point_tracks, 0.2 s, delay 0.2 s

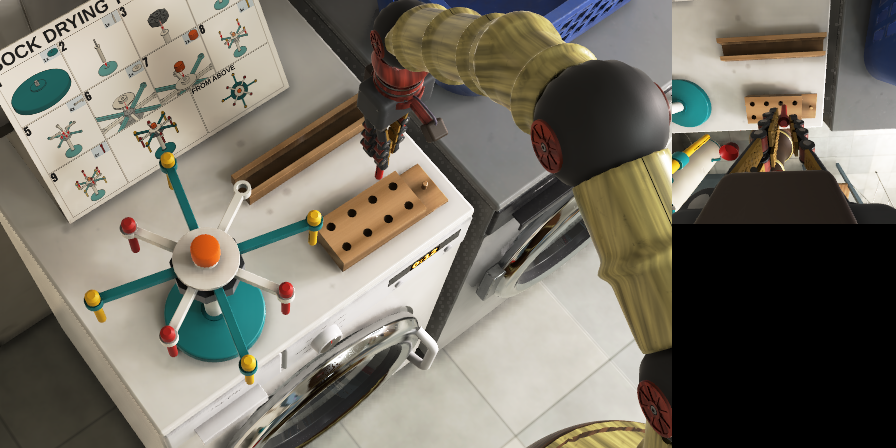R 69 -110 1487, -5 41 91, 79 -54 29, 16. Base. Camera 1496, 5 -41 -91
0: (392.4, 102.0, 1.378)
1: (373.7, 152.3, 1.482)
2: (393.7, 139.0, 1.492)
base: (0.000, 0.000, 0.000)

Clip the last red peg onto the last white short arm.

0: (329.1, 93.2, 1.290)
1: (315.4, 146.9, 1.395)
2: (334.3, 134.6, 1.404)
